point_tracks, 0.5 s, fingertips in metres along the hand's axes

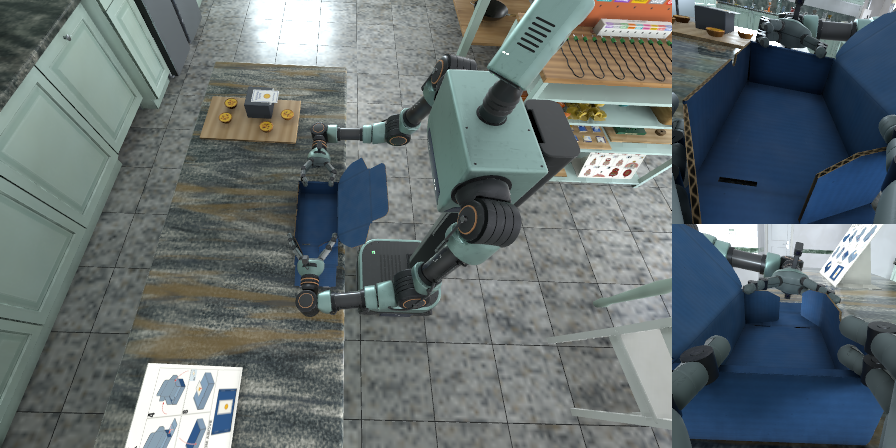R -67 -159 1134, 0 90 -43, -99 -6 -11, 78, tips 0 -48 146, 12 47 147, -12 47 146. L -82 47 1054, 2 -86 51, 99 -4 -10, 126, tips 0 78 144, 12 -80 144, -12 -76 147. Base. Camera 1910, 3 -45 -89
0: (318.0, 155.4, 1.185)
1: (330.1, 182.0, 1.139)
2: (304.2, 180.1, 1.128)
3 thumb: (0.000, -0.048, 0.146)
4 index: (0.012, 0.047, 0.147)
5 middle: (-0.012, 0.047, 0.146)
10: (309.6, 268.3, 0.994)
11: (332.3, 235.5, 1.047)
12: (291.3, 237.1, 1.062)
13 thumb: (0.000, 0.078, 0.144)
14 index: (0.012, -0.080, 0.144)
15 middle: (-0.012, -0.076, 0.147)
base: (0.000, 0.000, 0.000)

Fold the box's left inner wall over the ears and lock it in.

0: (317.9, 157.0, 1.194)
1: (329.9, 183.5, 1.148)
2: (304.1, 181.9, 1.139)
3 thumb: (0.000, -0.047, 0.146)
5 middle: (-0.012, 0.047, 0.147)
10: (310.3, 269.4, 1.001)
11: (332.7, 237.1, 1.058)
12: (291.8, 238.1, 1.067)
13 thumb: (0.000, 0.076, 0.145)
15 middle: (-0.012, -0.074, 0.148)
